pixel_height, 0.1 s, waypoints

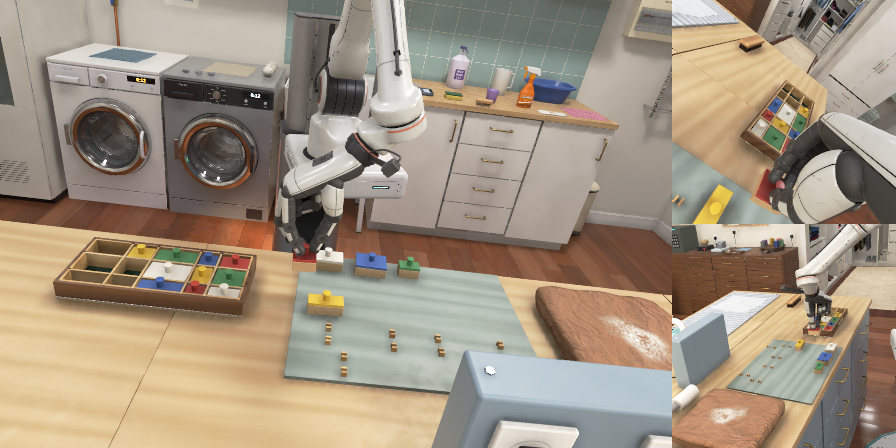R 2 462 760, 2 100 0, -100 2 0, 4, tips 21 53 176, 34 78 178, 9 78 177, -14 61 79, -31 59 72. Base. Camera 579, 6 48 88, 99 -12 0

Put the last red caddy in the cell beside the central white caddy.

R290241116500499502496t502517495i498491497m499493497r499501500l501499501 B500500500
